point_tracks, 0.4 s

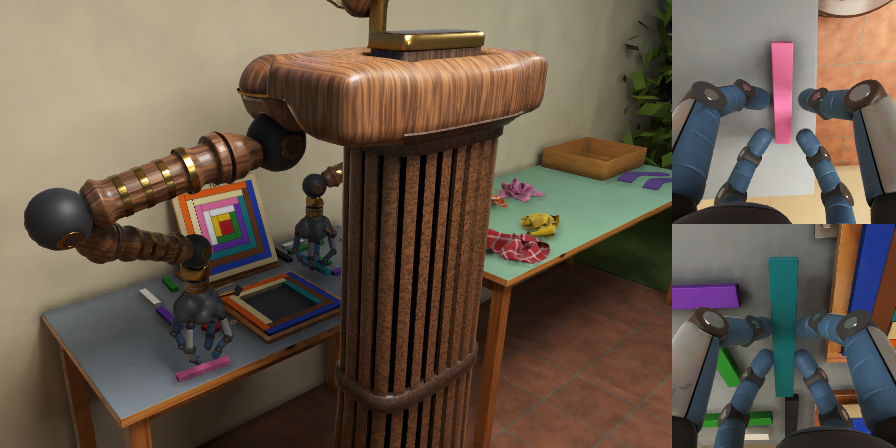R -77 135 2045, -2 93 36, -99 -6 12, 36, tips 0 -28 178, 27 1 178, 1 28 178, -27 -1 178. L -344 327 1500, -1 93 36, 99 7 -15, 47, tips 0 34 179, 34 0 179, 0 -33 179, -34 0 179. Base. Camera 1715, 1 -93 -36
0: (313.3, 229.7, 2.001)
1: (321.1, 261.9, 2.041)
2: (305.3, 260.8, 2.048)
3: (0.000, -0.028, 0.178)
4: (0.027, 0.001, 0.178)
5: (0.001, 0.028, 0.178)
6: (-0.027, -0.001, 0.178)
10: (198.4, 309.0, 1.456)
11: (214.2, 351.2, 1.494)
12: (189.4, 348.5, 1.505)
13: (0.000, 0.034, 0.179)
14: (0.034, 0.000, 0.179)
15: (0.000, -0.033, 0.179)
16: (-0.034, 0.000, 0.179)
base: (0.000, 0.000, 0.000)

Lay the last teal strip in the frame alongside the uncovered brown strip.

0: (308.7, 231.0, 1.948)
1: (314.1, 264.6, 1.984)
2: (303.3, 262.4, 1.999)
3: (0.000, -0.026, 0.177)
4: (0.024, -0.001, 0.177)
5: (-0.001, 0.024, 0.177)
6: (-0.023, 0.001, 0.177)
10: (198.4, 309.0, 1.456)
11: (214.3, 351.3, 1.494)
12: (189.4, 348.5, 1.505)
